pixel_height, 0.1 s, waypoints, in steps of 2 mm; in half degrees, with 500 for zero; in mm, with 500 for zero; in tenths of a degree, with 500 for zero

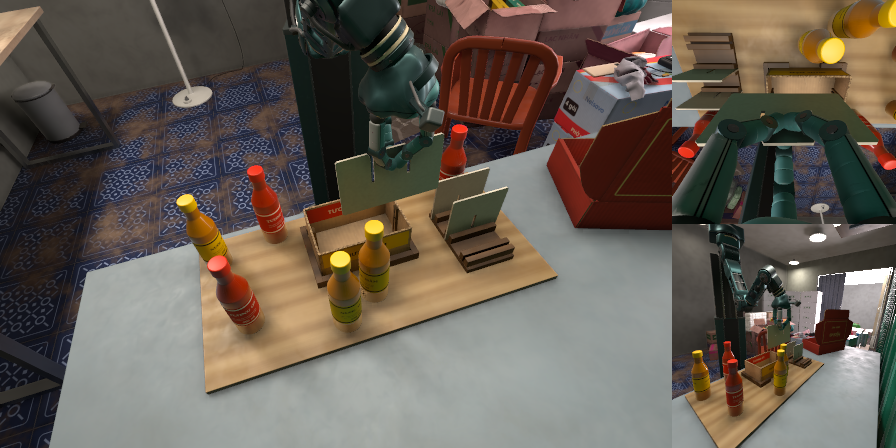R 59 337 420, 0 100 1, -97 0 23, 0, tips 0 -7 151, 6 3 152, -9 5 153. Base. Camera 1398, -6 75 66, 100 8 0

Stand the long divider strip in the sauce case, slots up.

R366157525499499501529t500521485i471484476m532481473 B499500500
